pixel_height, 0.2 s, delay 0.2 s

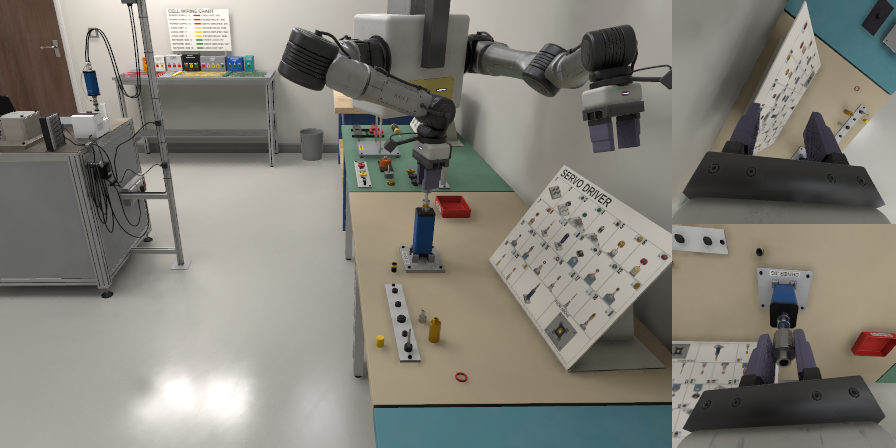R 228 410 1123, 0 100 0, -26 0 96, 26. L 523 245 881, 16 93 -32, -92 2 -40, 55. Base. Camera 633, 0 42 91, 100 0 0

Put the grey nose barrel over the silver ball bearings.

R426192191500500500474 L615143388 B500500500
